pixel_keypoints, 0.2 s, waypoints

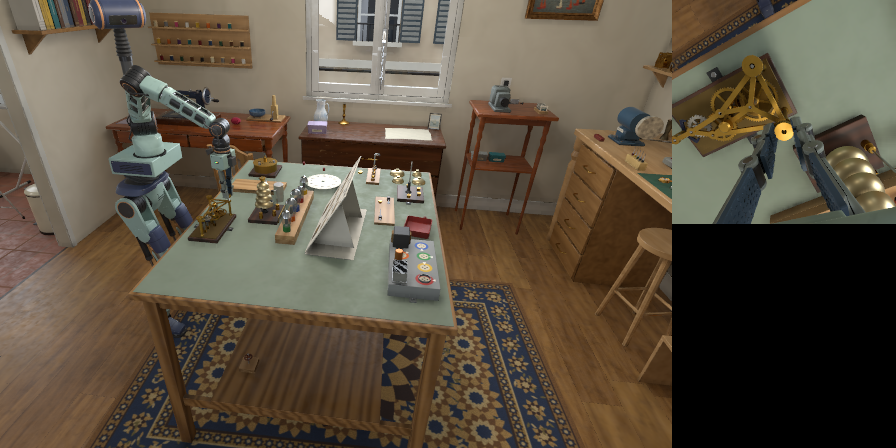R -464 -136 1739, -2 87 50, 32 -47 82, 22. Base. Camera 890, 2 -87 -50

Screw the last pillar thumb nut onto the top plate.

R388414502391454507393451497 B500500500
